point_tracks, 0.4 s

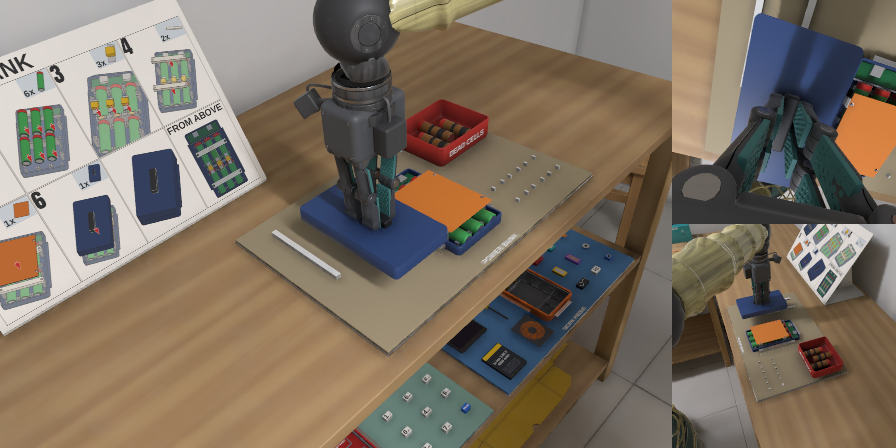R 41 -24 745, 9 76 64, 72 -49 49, 13. Camera 556, -9 -76 -64
0: (362.9, 117.1, 0.668)
1: (358.9, 210.1, 0.737)
2: (377.9, 197.1, 0.753)

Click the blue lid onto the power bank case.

0: (415.9, 86.9, 0.713)
1: (411.5, 174.8, 0.784)
2: (421.7, 167.8, 0.794)
